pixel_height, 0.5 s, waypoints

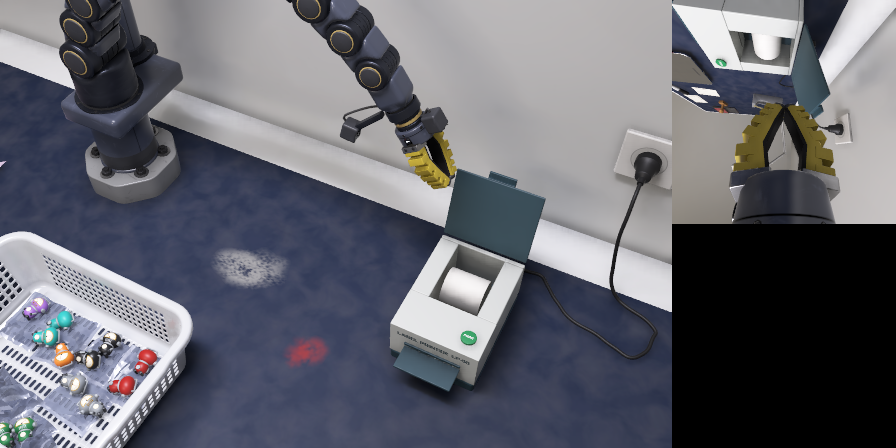R 113 719 710, 48 83 -26, 48 0 88, 0. Camera 955, -3 76 65, 100 4 0

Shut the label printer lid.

R480143213499501498500
